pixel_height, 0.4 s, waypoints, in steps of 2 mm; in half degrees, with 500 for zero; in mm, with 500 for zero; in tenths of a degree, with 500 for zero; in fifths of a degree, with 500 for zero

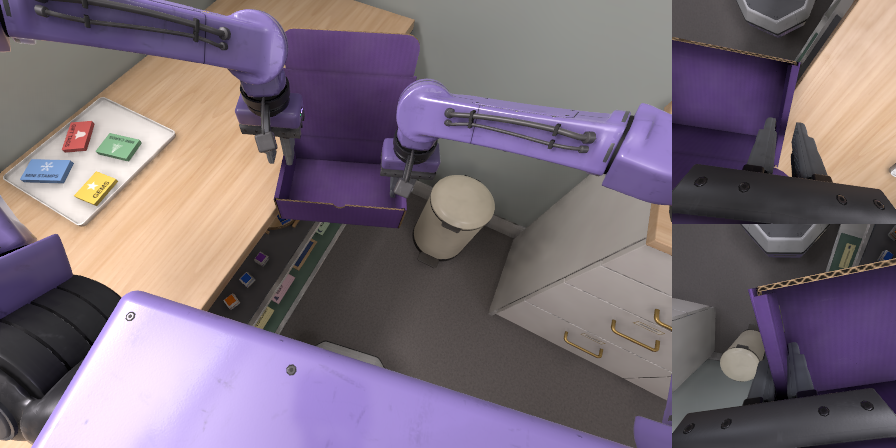R 128 551 358, 0 100 0, -100 0 10, 13. L -101 469 381, 0 100 0, -99 0 10, 22. Base. Head 17 63. Camera 1460, 0 89 45, 100 0 0

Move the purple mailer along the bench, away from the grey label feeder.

R359201455500524501487 L243145496500525500557 B500500500
